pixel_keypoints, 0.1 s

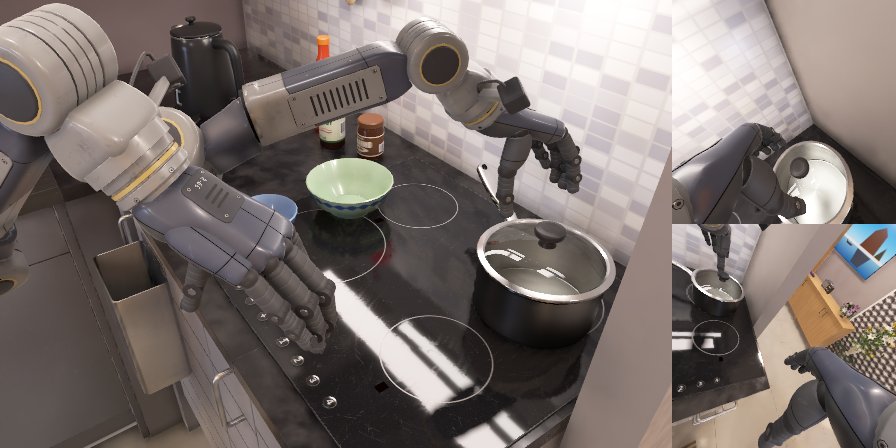R -68 72 464, 2 81 58, 98 10 -17, 96, tips 15 -12 123, 21 106 124, 4 106 125, -13 107 122, -28 104 102. L 257 -37 693, 23 87 44, -91 35 -22, 80, tips 15 1 124, 21 -94 126, 4 -95 125, -12 -95 122, -28 -95 107. Camera 576, -2 -81 -58

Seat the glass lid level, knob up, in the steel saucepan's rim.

R402446500356613500485638500 L660309496634466496700427497t500500500i500500500m500500500r500500500l500500501
